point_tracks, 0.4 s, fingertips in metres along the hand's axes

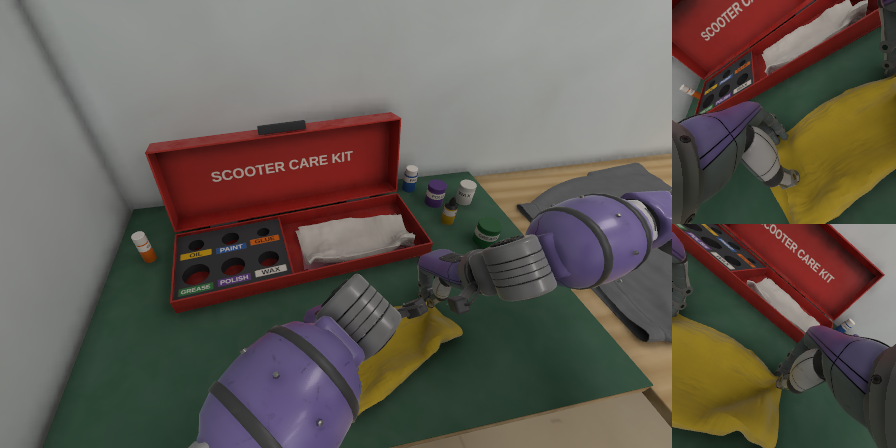R 170 138 619, -1 74 68, -42 -62 67, 0, tips 13 40 125, 21 50 126, 3 50 126, -13 47 121. L 6 213 548, 9 84 53, 47 43 -77, 51, tips 15 -13 124, 22 -79 125, 4 -80 125, -12 -81 122. Base. Camera 550, 0 -73 -68
0: (441.7, 253.9, 0.538)
1: (430.3, 301.8, 0.612)
2: (423.8, 293.6, 0.626)
3 thumb: (0.013, 0.040, 0.125)
4 index: (0.021, 0.050, 0.126)
5 middle: (0.003, 0.050, 0.126)
6 ring: (-0.013, 0.047, 0.121)
10: (331.7, 300.2, 0.484)
11: (349.7, 369.8, 0.520)
12: (328.9, 337.8, 0.575)
13 thumb: (0.015, -0.013, 0.124)
14 index: (0.022, -0.079, 0.125)
15 middle: (0.004, -0.080, 0.125)
16 ring: (-0.012, -0.081, 0.122)
base: (0.000, 0.000, 0.000)

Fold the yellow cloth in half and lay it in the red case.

0: (439.2, 244.9, 0.532)
1: (428.0, 294.5, 0.606)
2: (421.5, 286.3, 0.620)
3 thumb: (0.021, 0.084, 0.097)
4 index: (0.018, 0.022, 0.111)
5 middle: (0.006, 0.035, 0.117)
6 ring: (-0.013, 0.048, 0.121)
10: (328.6, 295.3, 0.493)
11: (346.8, 364.6, 0.529)
12: (326.3, 333.1, 0.585)
14 index: (0.021, -0.082, 0.125)
16 ring: (-0.013, -0.080, 0.122)
